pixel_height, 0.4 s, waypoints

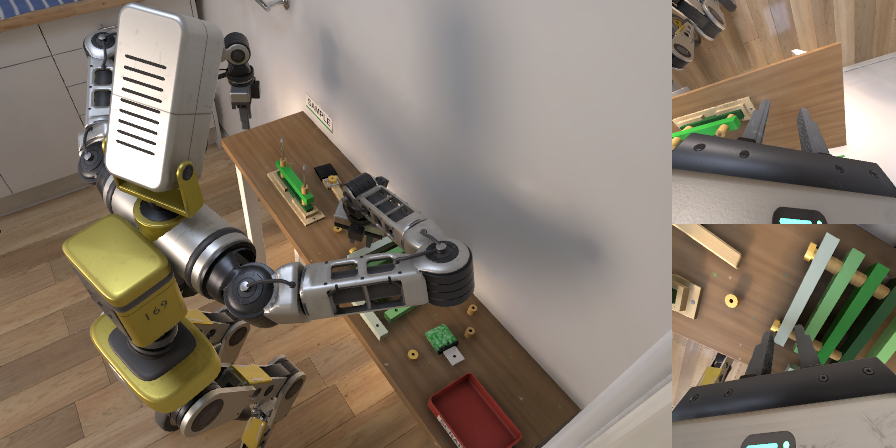R 81 899 732, 6 98 20, 94 1 -33, 29. L -224 833 1094, 0 100 0, -3 0 100, 38. Base. Camera 973, 2 76 65, 100 -2 0

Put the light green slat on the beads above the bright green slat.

R398273057485548509500 L246119140 B500500500
